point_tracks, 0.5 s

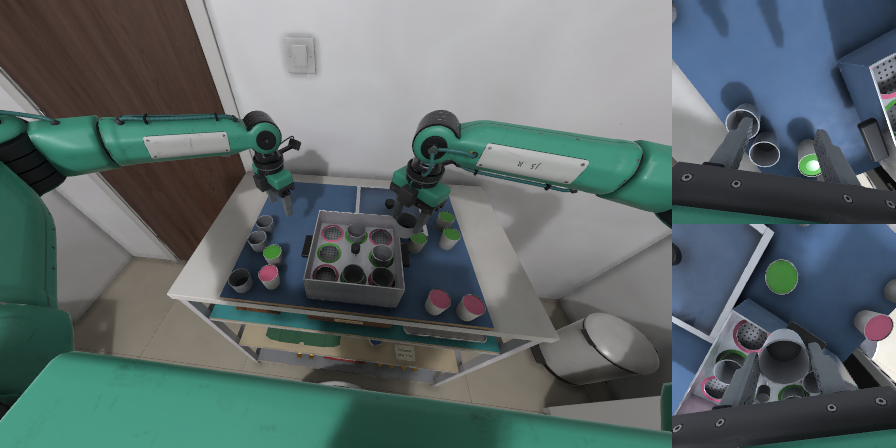R 172 -8 539, 0 68 73, 62 58 -54, 53. L -157 -55 633, 1 68 74, 70 52 -49, 67. Base. Camera 567, 0 -67 -74
0: (420.6, 178.6, 0.451)
1: (395.0, 211.5, 0.559)
2: (418.8, 228.7, 0.520)
10: (270.0, 167.0, 0.545)
11: (288.8, 211.2, 0.612)
12: (271.0, 196.4, 0.655)
base: (0.000, 0.000, 0.000)

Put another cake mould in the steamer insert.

0: (394.2, 175.1, 0.491)
1: (375.4, 206.6, 0.597)
2: (395.2, 221.6, 0.561)
10: (246.8, 175.1, 0.581)
11: (265.7, 216.5, 0.646)
12: (252.7, 200.9, 0.693)
